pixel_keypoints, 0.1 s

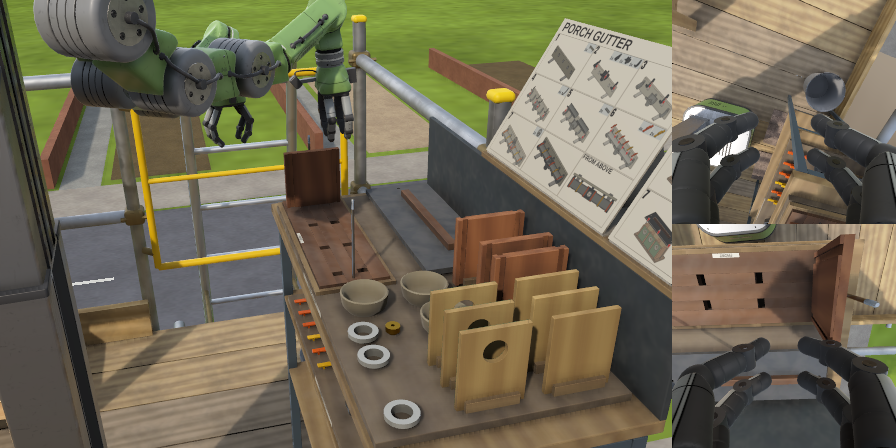R 2 -205 1496, 9 89 45, -23 -42 88, 24, tips 18 -20 146, 18 20 146, -18 20 147, -18 -20 147. L -278 -225 1775, 2 90 43, 85 -24 47, 46, tips 18 31 146, 18 -31 147, -18 -31 147, -18 31 147. Base. Camera 685, -2 -90 -43

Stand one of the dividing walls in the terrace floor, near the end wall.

R518289471524376469519366474t500499500i500500500m500500500r500500500 L390304500405367500382374500t500500500i500500500m500500500r500500500 B500500500
